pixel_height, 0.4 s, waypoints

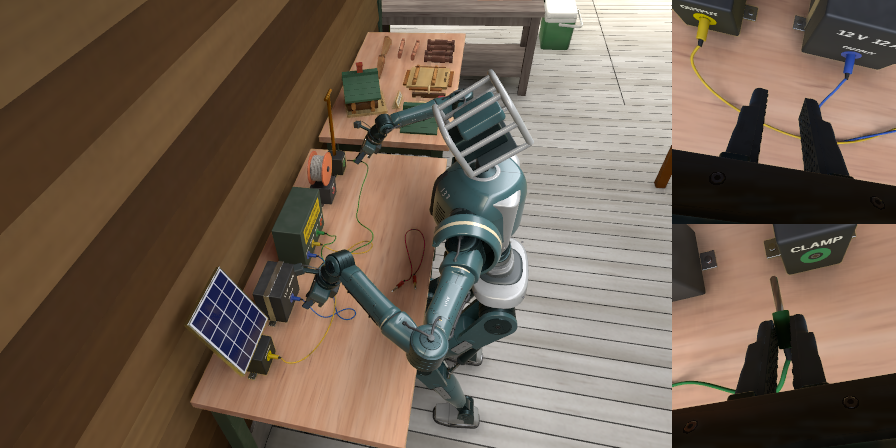R -18 1201 1621, -52 84 12, 24 1 97, 12. L -180 1113 852, -50 85 12, 25 1 97, 27. Base. Camera 1298, -6 69 72, 100 9 0

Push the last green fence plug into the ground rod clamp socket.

R357159097500500500488 L308299184 B500465500
